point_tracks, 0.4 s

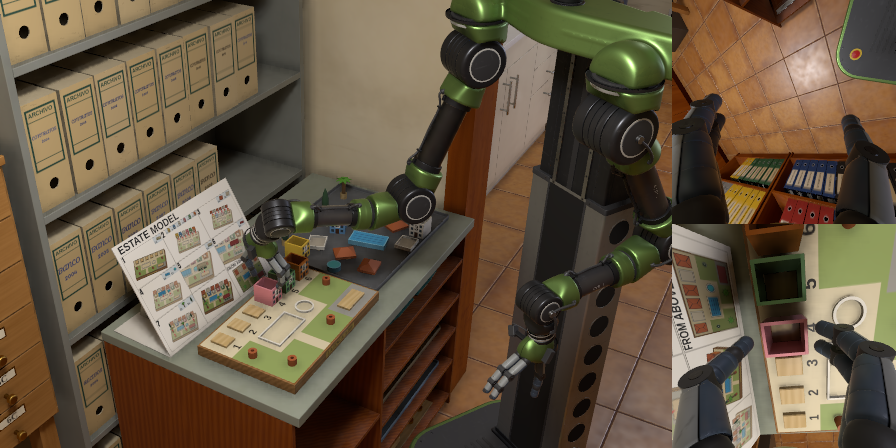R -177 135 2111, 10 75 66, 86 27 -43, 68, tips 0 -43 146, 12 42 147, -12 41 146. L 397 373 1830, -38 88 28, 79 14 60, 126, tips 0 75 145, 12 -74 147, -12 -74 147. Base. Camera 2095, 0 -85 -52
0: (259.0, 241.3, 2.032)
1: (252.3, 270.5, 2.129)
2: (280.5, 280.6, 2.092)
3: (0.000, -0.043, 0.146)
4: (0.012, 0.042, 0.147)
5: (-0.012, 0.041, 0.146)
10: (537.1, 344.8, 1.796)
11: (533.9, 390.7, 1.874)
12: (491.0, 389.2, 1.786)
13: (0.000, 0.075, 0.145)
14: (0.012, -0.074, 0.147)
15: (-0.012, -0.074, 0.147)
base: (0.000, 0.000, 0.000)

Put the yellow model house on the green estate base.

0: (273.8, 214.5, 2.098)
1: (263.1, 245.9, 2.189)
2: (291.1, 255.8, 2.154)
4: (0.012, 0.043, 0.147)
10: (537.2, 344.8, 1.797)
11: (534.0, 390.7, 1.874)
12: (491.1, 389.2, 1.786)
